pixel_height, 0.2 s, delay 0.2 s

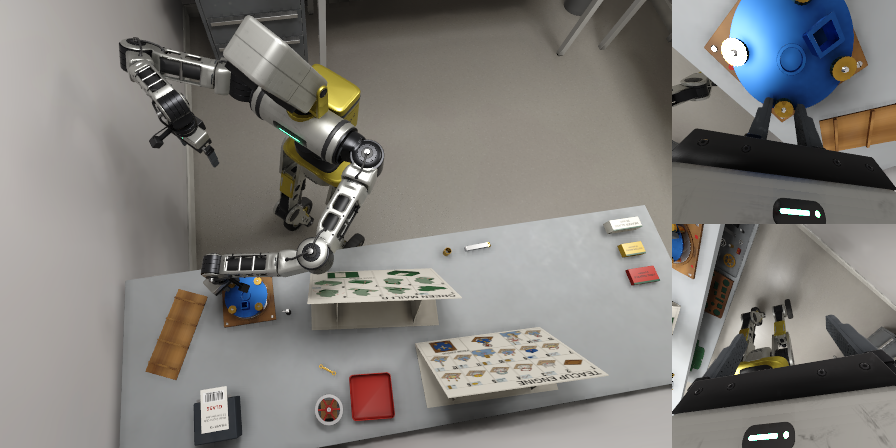R -382 999 613, 0 100 0, -80 0 60, 110. L -319 1261 282, 0 100 0, -69 0 -72, 31. Base. Camera 1329, 1 93 36, 100 -2 0

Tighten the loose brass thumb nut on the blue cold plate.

R199151330500500500500 L230282068501500501485
